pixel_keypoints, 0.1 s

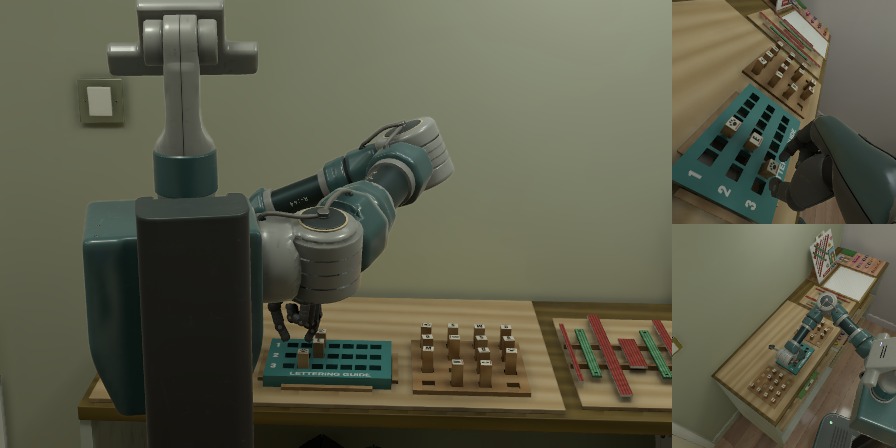R -64 181 1847, 1 95 31, 100 1 -5, 12, tips 15 28 124, 15 66 126, 7 43 68, -10 40 62, -22 40 56. Base. Camera 830, 0 -95 -31

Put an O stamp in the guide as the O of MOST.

R432549502423651502445651501t500501500i500499500m500500502r500500502l500500501 B500500500
